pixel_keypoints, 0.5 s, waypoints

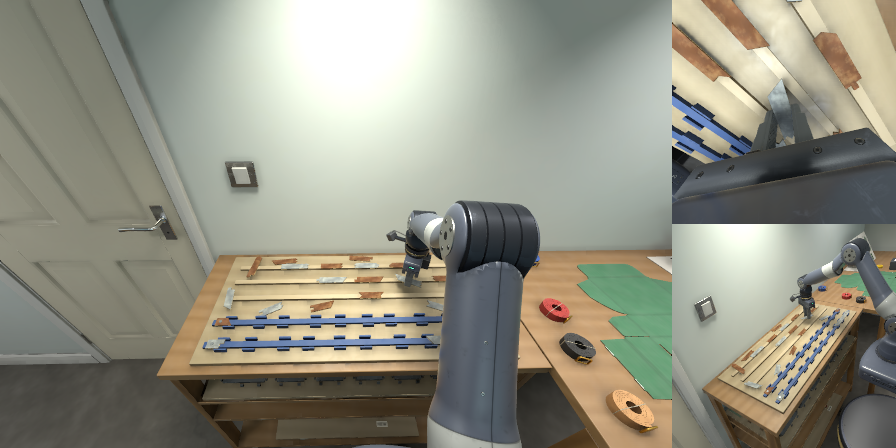R 236 179 793, 1 81 59, 41 -54 73, 23. Base. Camera 674, 0 -81 -59

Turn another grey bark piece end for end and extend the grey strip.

R581566418569609443580607408 B500499500
